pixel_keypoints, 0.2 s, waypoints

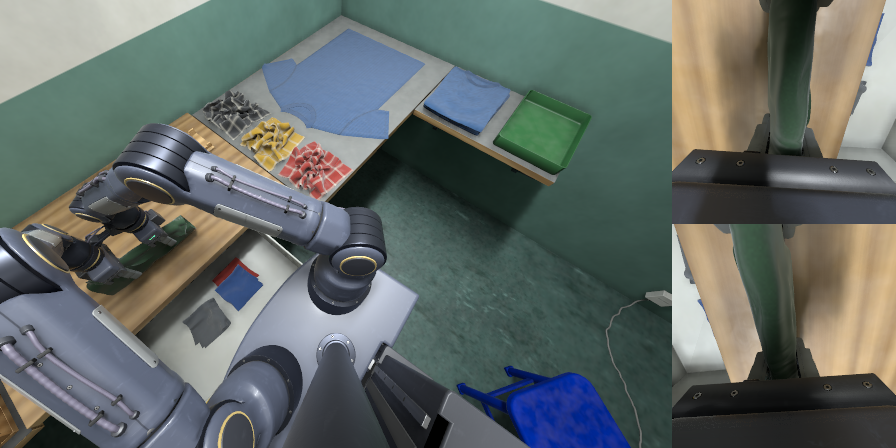R -512 44 697, 0 40 91, -76 -59 26, 26. L -587 133 659, 1 41 91, 76 59 -27, 28. Base. Head -55 66. Camera 1533, 0 -41 -91

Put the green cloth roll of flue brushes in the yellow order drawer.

R302499490337529493330517490 L258555489302578493294565489 E501500
